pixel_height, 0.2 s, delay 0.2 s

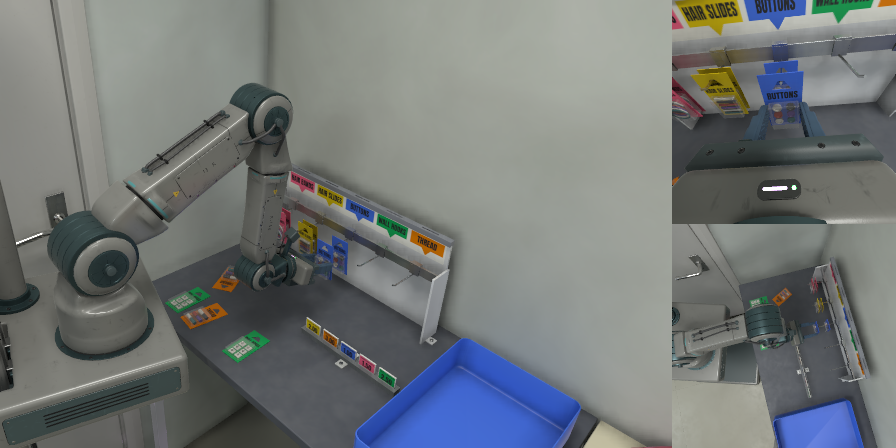R 22 770 1150, 64 32 70, 74 0 -67, 44. Base. Camera 906, 4 50 87, 100 -8 0

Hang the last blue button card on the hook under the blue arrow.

R327260128505500495498 B500500500
